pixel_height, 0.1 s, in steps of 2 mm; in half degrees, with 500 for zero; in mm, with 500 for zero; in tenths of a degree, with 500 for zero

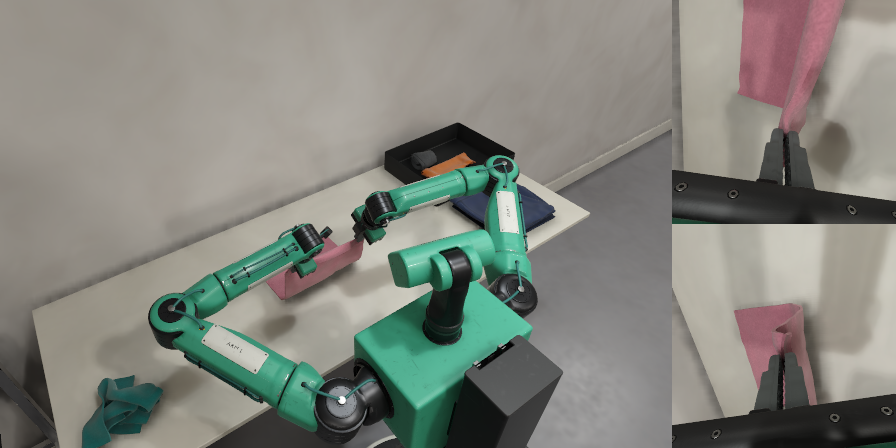R 42 1000 1100, -27 88 39, 49 48 -73, 4. L -157 1000 973, -27 87 41, 49 49 -72, 4. Base. Camera 2039, -2 65 76, 100 3 0

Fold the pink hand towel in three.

R365247508495501497502 L299278508495500498496 B500500500
